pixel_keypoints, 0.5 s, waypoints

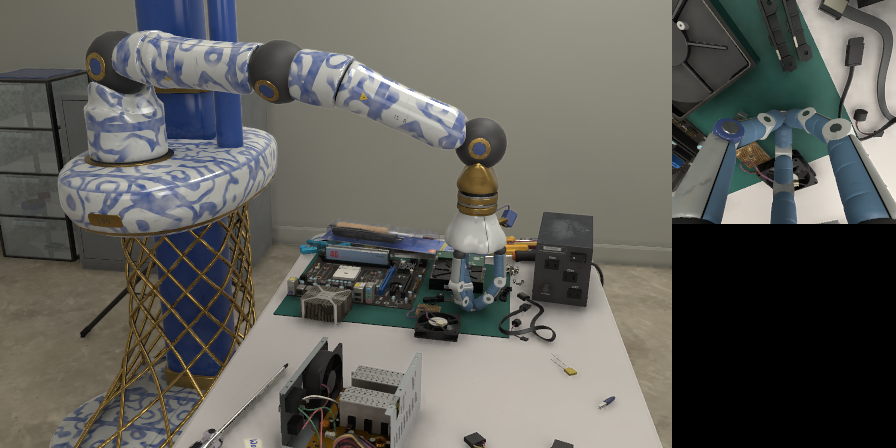R 214 120 1095, 1 94 33, 24 32 -92, 3, tips 0 -9 147, 9 4 147, -8 4 147. Camera 497, -1 -94 -33

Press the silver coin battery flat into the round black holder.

R632468494626573493631580497t500509496i488494494m511494494
